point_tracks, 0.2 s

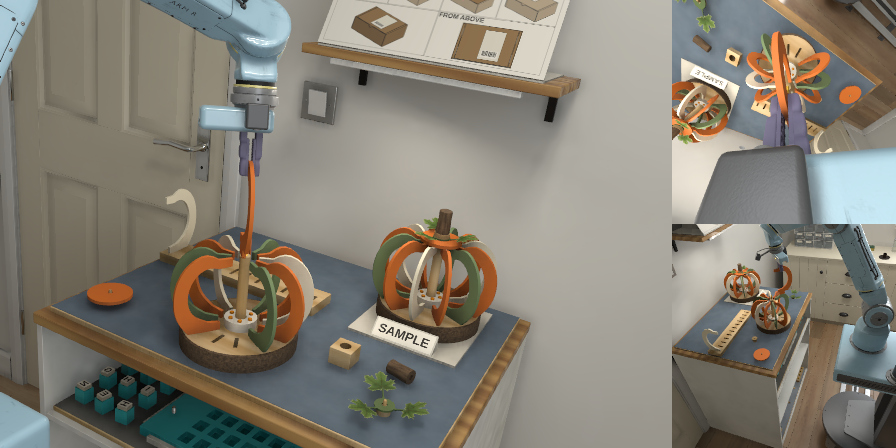R -126 -83 976, -8 98 19, -96 -2 -27, 5. Base. Camera 610, 12 -93 -34
0: (254.4, 84.0, 0.954)
1: (258.3, 167.0, 0.979)
2: (241.8, 166.3, 0.973)
base: (0.000, 0.000, 0.000)

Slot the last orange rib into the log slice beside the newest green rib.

0: (252.8, 126.1, 0.972)
1: (253.8, 206.6, 0.996)
2: (240.5, 205.7, 0.992)
